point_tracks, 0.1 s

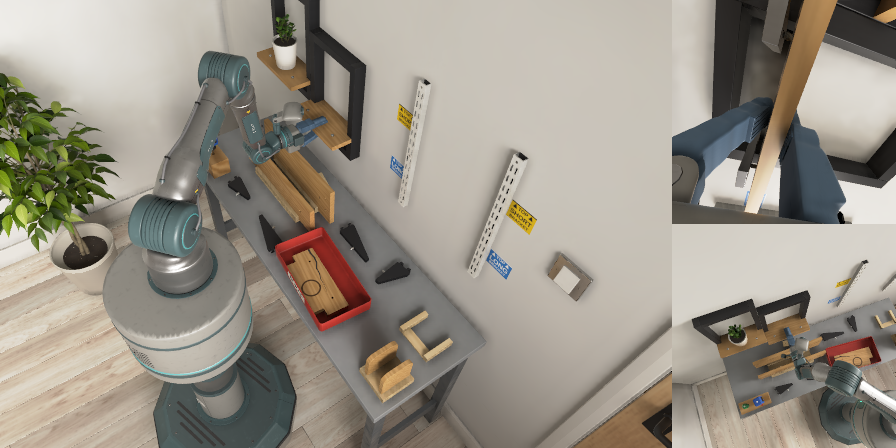R -45 -346 1694, 83 -43 36, 2 -63 -78, 15. Base. Camera 1373, 2 -64 -77
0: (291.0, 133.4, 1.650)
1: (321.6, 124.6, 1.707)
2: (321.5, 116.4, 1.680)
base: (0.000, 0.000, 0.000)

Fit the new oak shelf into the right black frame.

0: (290.9, 134.3, 1.652)
1: (321.5, 124.6, 1.706)
2: (321.4, 118.2, 1.685)
